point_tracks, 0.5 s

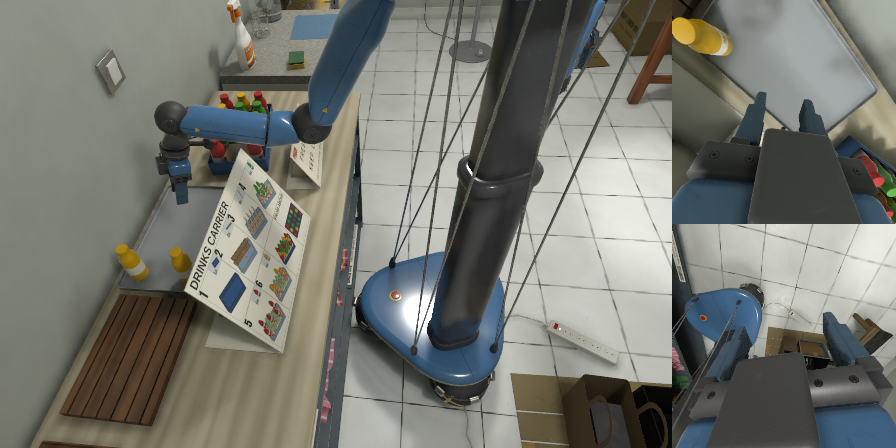R 740 -496 1383, 7 64 76, 96 -24 11, 94. L -412 -82 1141, -16 72 67, -46 -66 59, 44. Base. Camera 1761, -7 -64 -76
0: (580.2, 30.6, 1.292)
1: (550.5, 71.1, 1.377)
2: (582.8, 64.0, 1.389)
10: (174.8, 154.3, 1.060)
11: (175.6, 184.7, 1.160)
12: (181.8, 199.7, 1.122)
base: (0.000, 0.000, 0.000)

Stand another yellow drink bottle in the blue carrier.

0: (580.1, 30.6, 1.292)
1: (550.4, 71.1, 1.377)
2: (582.8, 64.0, 1.389)
10: (166.0, 193.7, 0.994)
11: (166.7, 224.1, 1.091)
12: (176.4, 239.9, 1.055)
